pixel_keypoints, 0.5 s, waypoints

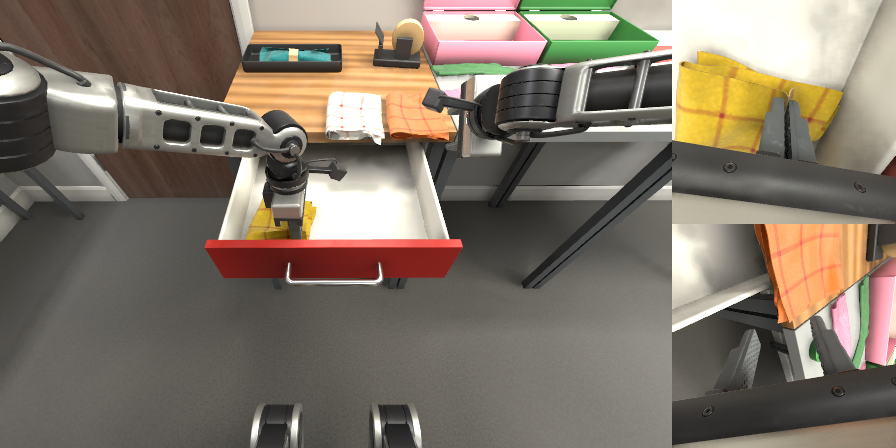R 214 -172 538, -1 -17 99, -1 -99 -17, 51. L -78 14 589, 1 68 73, 0 73 -68, 3. Base. Head 0 52. Camera 1172, 0 -62 -79

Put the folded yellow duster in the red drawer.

R650338500 L455420534458516453460507473 B500500500
